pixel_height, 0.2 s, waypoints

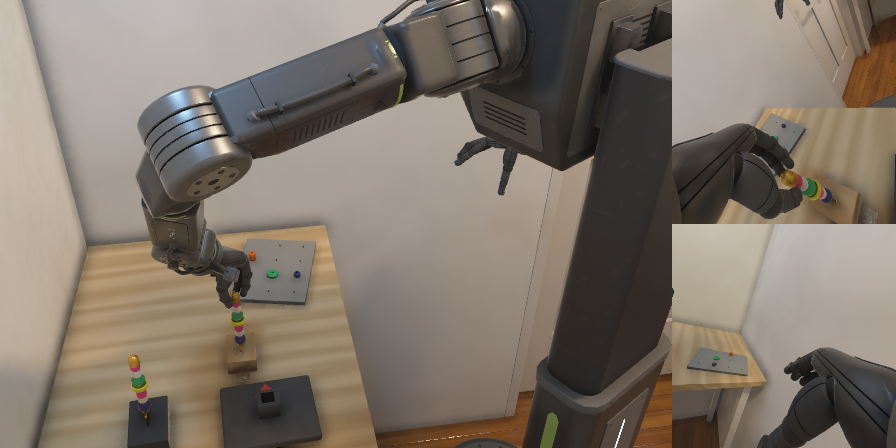R 272 676 1148, -49 86 -14, -76 -34 55, 81, tips 13 -10 103, 18 89 104, 3 90 105, -11 90 102, -24 88 86. L -173 739 871, 0 100 -1, -41 -1 -91, 20, tips 13 -23 104, 20 -56 105, 5 -56 105, -8 -34 54, -18 -33 47. Base. Camera 882, 0 57 82, 100 1 0

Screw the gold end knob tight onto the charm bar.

R480174206500500500500t500500500 L234294146501421500501t500501501i500500500m500501500r500500501l501501503 B500500500
